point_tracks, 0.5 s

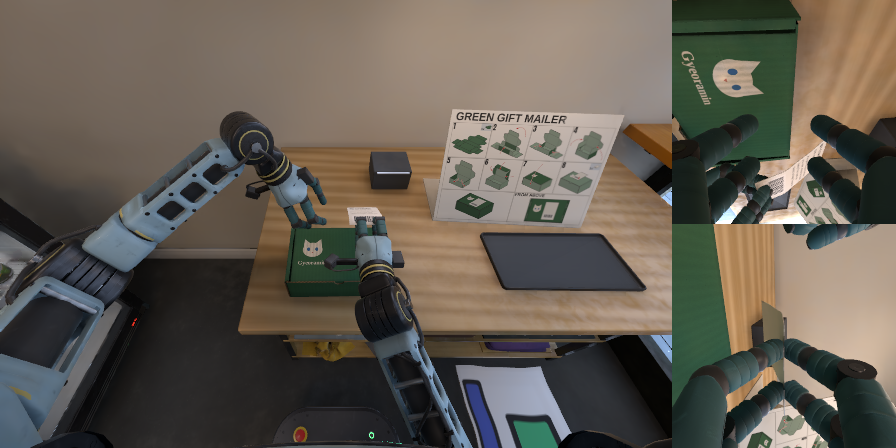R 69 1 560, -1 -61 79, 0 -79 -61, 0, tips 19 -6 130, 19 6 131, -19 5 131, -19 -6 130. L -47 -27 569, 42 49 77, -2 -84 54, 37, tips 19 27 131, 19 -27 131, -19 -27 131, -19 27 131. Base. Head 0 50. Camera 1380, 0 -64 -77
0: (373.8, 263.7, 0.465)
1: (366.2, 226.8, 0.566)
2: (366.8, 219.6, 0.554)
3: (0.019, -0.006, 0.130)
4: (0.019, 0.006, 0.131)
5: (-0.019, 0.005, 0.131)
6: (-0.019, -0.006, 0.130)
10: (282.7, 177.3, 0.477)
11: (314.0, 200.8, 0.584)
12: (313.2, 221.9, 0.553)
13: (0.019, 0.027, 0.131)
14: (0.019, -0.027, 0.131)
15: (-0.019, -0.027, 0.131)
16: (-0.019, 0.027, 0.131)
base: (0.000, 0.000, 0.000)
head: (-0.001, 0.873)

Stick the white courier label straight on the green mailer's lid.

0: (355.5, 294.7, 0.423)
1: (350.8, 250.1, 0.526)
2: (351.1, 242.7, 0.514)
3: (0.019, 0.001, 0.127)
4: (0.019, -0.008, 0.125)
5: (-0.019, -0.007, 0.125)
6: (-0.019, 0.005, 0.125)
10: (289.8, 174.5, 0.482)
11: (319.6, 197.6, 0.590)
12: (319.1, 218.7, 0.559)
13: (0.019, 0.027, 0.132)
15: (-0.019, -0.027, 0.132)
head: (0.000, 0.871)
